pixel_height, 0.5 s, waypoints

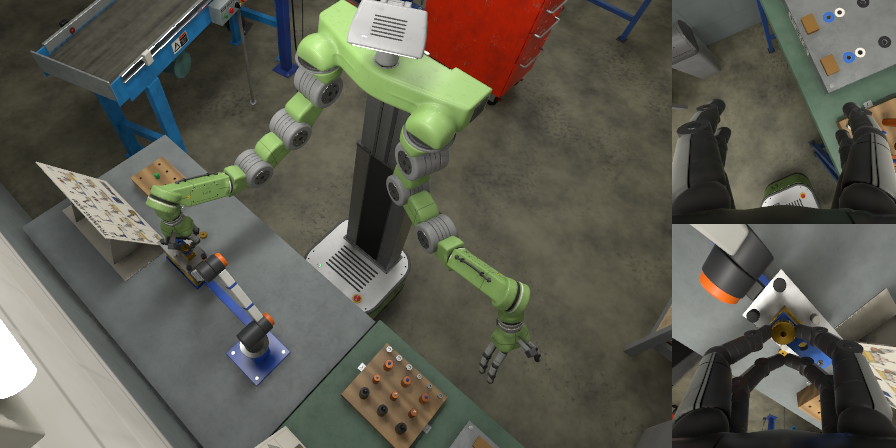R -442 1316 695, 0 100 0, -100 0 -5, 21, tips 18 -19 146, 18 18 146, -18 6 143, -18 -6 142. L 524 1244 298, 23 87 -44, -92 5 -38, 126, tips 18 74 147, 18 -74 147, -18 -74 147, -18 74 147. Base. Camera 1505, 3 86 51, 100 -4 0

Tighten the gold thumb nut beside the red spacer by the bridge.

R185241189501496500501t500499500i500501500m500501500r500499500 L509363261i500500500m500500500 B500500500
